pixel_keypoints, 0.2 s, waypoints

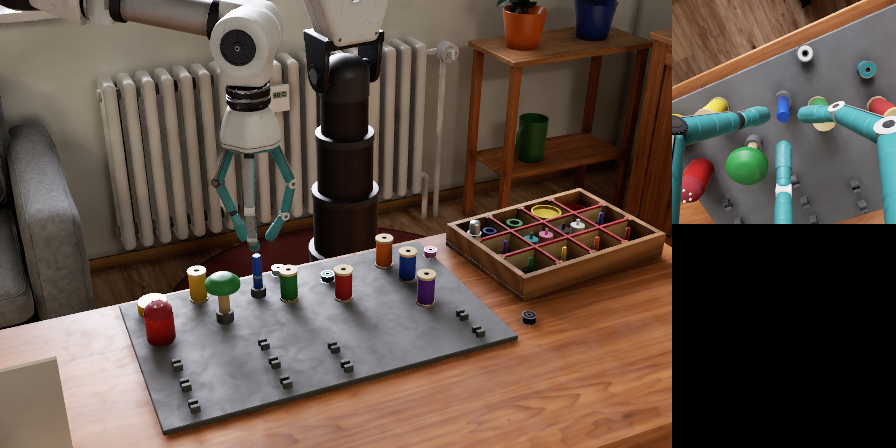R -116 19 1232, 0 89 46, 87 23 -44, 29, tips 0 -21 200, 18 10 200, -18 10 199. Base. Camera 1534, -1 -89 -46

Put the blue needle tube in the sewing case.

R416418504407524503432535505t500500500i500500500m501500500 B500500500
